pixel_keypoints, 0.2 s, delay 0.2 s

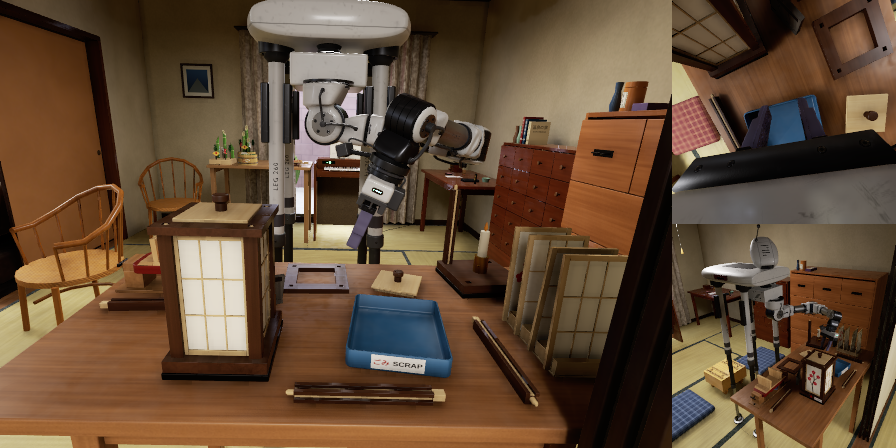R 37 23 650, -37 86 36, 19 -30 93, 38. Base. Camera 386, 3 -96 -27

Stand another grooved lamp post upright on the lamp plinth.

R546429501517525500521509500 B502495487
